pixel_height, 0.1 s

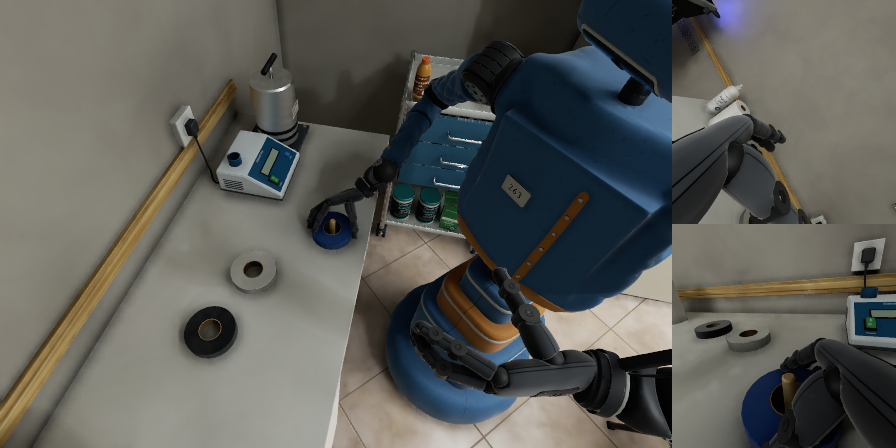R 3 856 631, -20 73 -65, -98 -11 17, 96, tips 17 -15 120, 28 99 126, 6 115 122, -18 111 119. L 151 394 185, -55 -2 84, 83 -14 54, 96, tips 17 13 122, 29 -106 124, 6 -107 125, -18 -107 121. Camera 881, 1 79 61, 100 -1 0

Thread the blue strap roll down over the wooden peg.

R332229024500500499495t499500500i501499500m500500501r500500501 L463305487500500500500
